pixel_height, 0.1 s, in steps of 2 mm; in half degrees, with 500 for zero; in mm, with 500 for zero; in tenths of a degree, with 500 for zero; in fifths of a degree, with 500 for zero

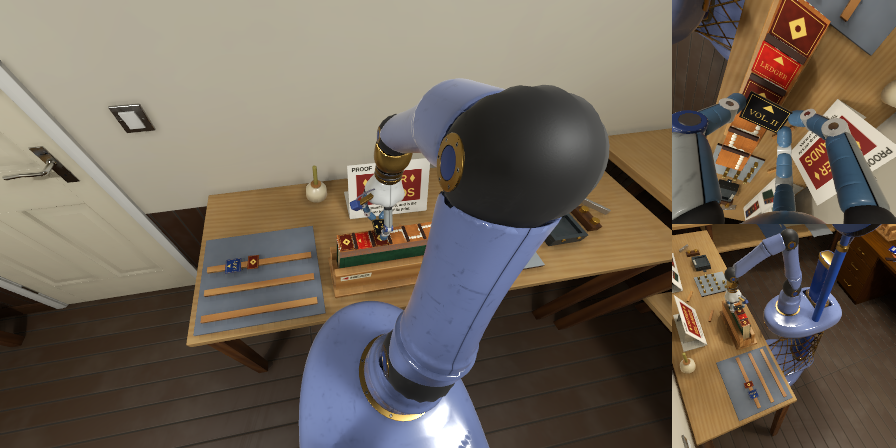R 111 549 419, -1 100 -1, -15 1 99, 39, tips 0 -55 147, 12 8 147, -12 8 147. Base. Head -10 54. Camera 1596, 0 81 59, 100 0 0

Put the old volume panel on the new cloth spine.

R389217524500500499485t500504500i499497499m501497499 B500500500
